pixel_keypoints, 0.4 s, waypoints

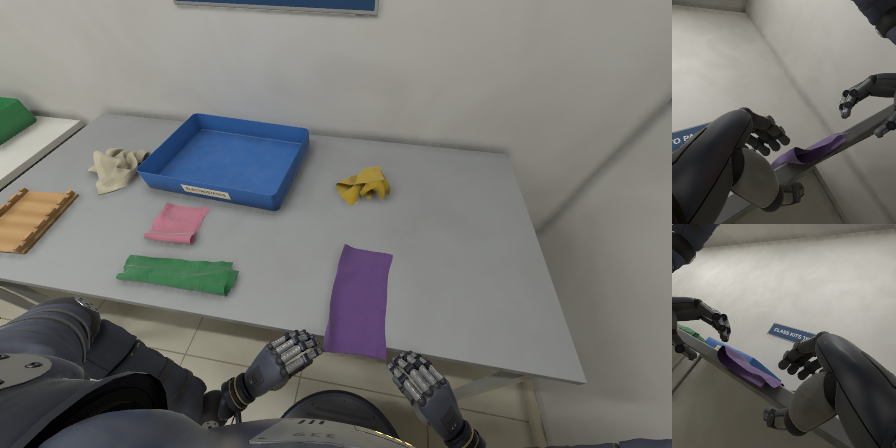R 127 316 573, -59 -33 74, -24 -80 -55, 50, tips 15 14 124, 21 79 125, 4 80 125, -13 80 122, -27 82 109. L -53 289 592, 80 -14 58, -33 72 61, 49, tips 14 -15 124, 21 -79 126, 4 -80 125, -13 -80 122, -28 -82 110. Base. Head 10 52. Camera 642, 0 -61 -79

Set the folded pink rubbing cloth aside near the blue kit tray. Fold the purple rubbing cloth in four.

R599779520553722519549695515t500499500m500501500r500500500l500500500 L429728504476701507486679501t500500500i500500500m500499500r500500500l500499500 B500500499 E500500
